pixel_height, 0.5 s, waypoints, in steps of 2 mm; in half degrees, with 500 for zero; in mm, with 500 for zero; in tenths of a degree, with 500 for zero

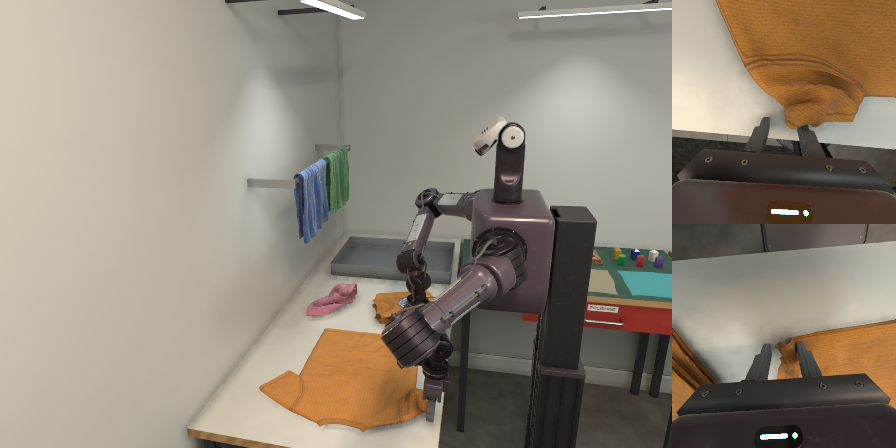R 237 893 1469, -5 100 2, -26 0 -97, 36. L 226 897 1103, -5 100 1, 25 0 97, 40. Base. Camera 1713, -1 31 95, 100 4 0

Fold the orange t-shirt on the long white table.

R413333417500496500500 L430406414500505500500 B500500500
